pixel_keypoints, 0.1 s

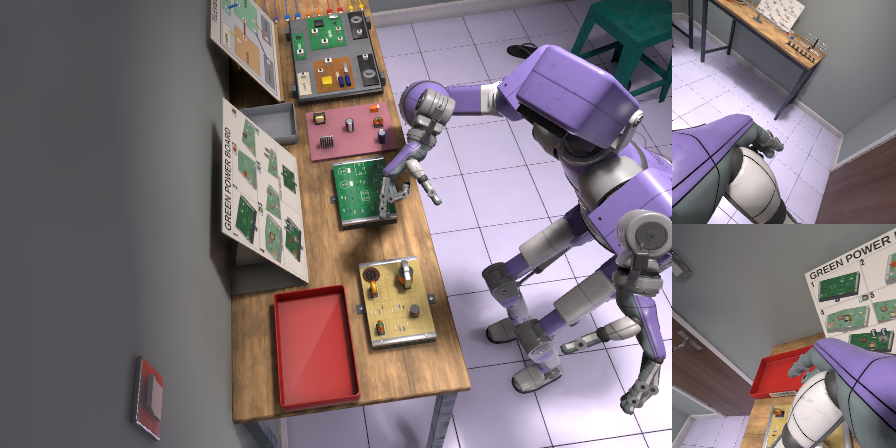R 153 -35 1174, 23 97 -12, -96 25 16, 72, tips 15 -12 123, 15 105 124, 6 44 74, -10 40 66. L 392 227 832, -65 72 25, -71 -69 15, 96, tips 15 12 123, 21 -106 124, 4 -106 125, -13 -107 122. Base. Camera 1197, -8 -58 -81

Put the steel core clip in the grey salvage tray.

R558401507590474512552488509t500508502i500487502m500500500r500500500 B500500500
